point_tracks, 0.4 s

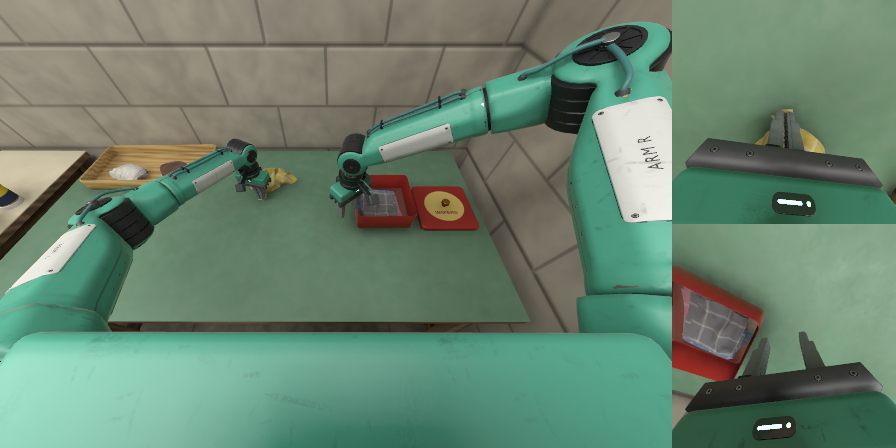R 37 -46 686, -3 54 84, -77 53 -37, 44. L -294 -112 878, 1 54 84, -97 -21 15, 3. Base. Head 0 54. Camera 665, 0 -58 -81
0: (350.5, 180.7, 0.585)
1: (354.6, 202.8, 0.698)
2: (339.1, 213.3, 0.675)
10: (250.0, 172.1, 0.778)
11: (257.3, 194.0, 0.880)
12: (262.8, 195.1, 0.877)
base: (0.000, 0.000, 0.000)
head: (0.002, 0.948)

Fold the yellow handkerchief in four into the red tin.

10: (249.6, 171.5, 0.772)
11: (256.8, 193.5, 0.875)
12: (262.7, 194.8, 0.871)
